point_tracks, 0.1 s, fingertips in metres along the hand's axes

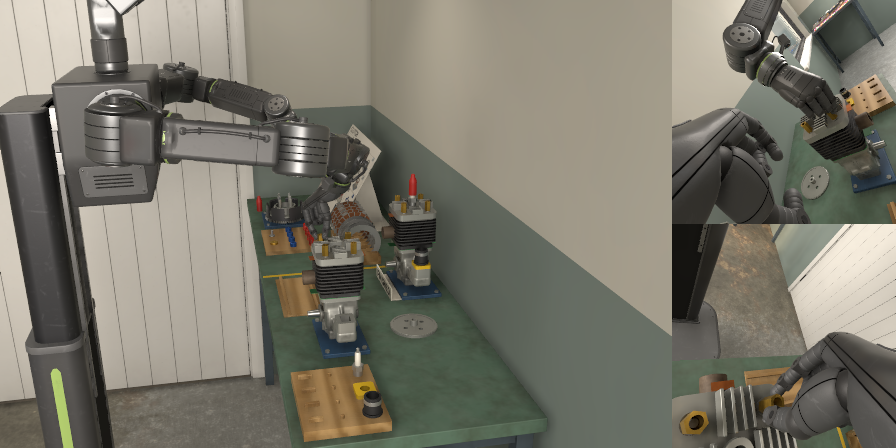R -35 23 1542, 13 96 24, -81 -4 59, 2, tips 13 28 105, 16 48 106, 6 37 60, -8 34 53, -18 33 49. L -75 -114 1693, 18 98 7, -50 3 86, 18, tips 14 -18 90, 14 -60 91, 5 -36 62, -8 -34 55, -18 -32 50. Base. Camera 776, -2 -94 -34
0: (311.5, 180.5, 1.513)
1: (323.1, 233.4, 1.536)
2: (315.3, 233.0, 1.549)
3 thumb: (0.013, 0.028, 0.105)
4 index: (0.016, 0.048, 0.106)
5 middle: (0.006, 0.037, 0.060)
6 ring: (-0.008, 0.034, 0.053)
7 little: (-0.018, 0.033, 0.049)
10: (295.1, 127.7, 1.684)
11: (300.8, 177.0, 1.710)
12: (308.0, 175.7, 1.677)
13 thumb: (0.014, -0.018, 0.090)
14 index: (0.014, -0.060, 0.091)
15 middle: (0.005, -0.036, 0.062)
16 ring: (-0.008, -0.034, 0.055)
17 little: (-0.018, -0.032, 0.050)
base: (0.000, 0.000, 0.000)

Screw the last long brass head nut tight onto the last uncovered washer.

0: (314.7, 180.2, 1.517)
1: (321.2, 234.4, 1.533)
2: (317.5, 232.9, 1.551)
3 thumb: (0.015, 0.047, 0.098)
4 index: (0.016, 0.031, 0.098)
5 middle: (0.006, 0.037, 0.057)
6 ring: (-0.008, 0.034, 0.051)
7 little: (-0.017, 0.033, 0.047)
10: (294.9, 127.7, 1.684)
11: (300.6, 177.1, 1.710)
12: (307.9, 175.7, 1.677)
15 middle: (0.005, -0.037, 0.062)
17 little: (-0.017, -0.033, 0.050)
